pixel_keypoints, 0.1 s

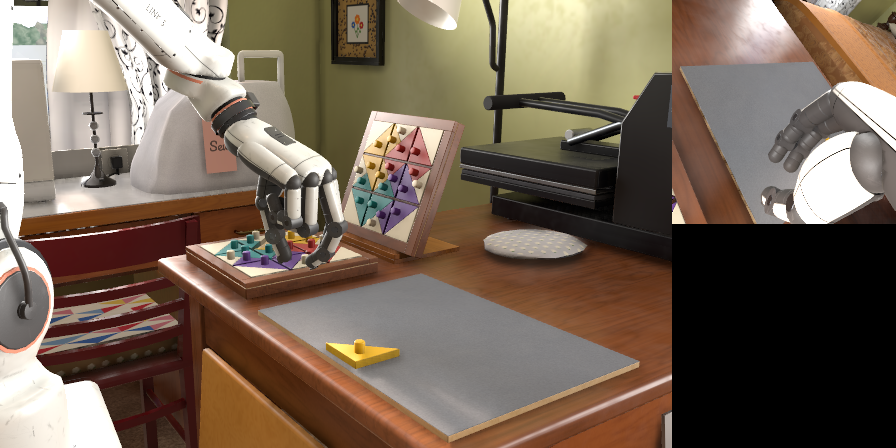R -51 38 1004, 3 97 24, 92 7 -38, 29, tips 22 42 176, 34 91 178, 9 92 178, -14 57 93, -30 55 84. Camera 371, 0 -97 -24

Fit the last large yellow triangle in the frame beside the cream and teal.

R474424446460553448496558444t500500500i500501500m500500500l500500500
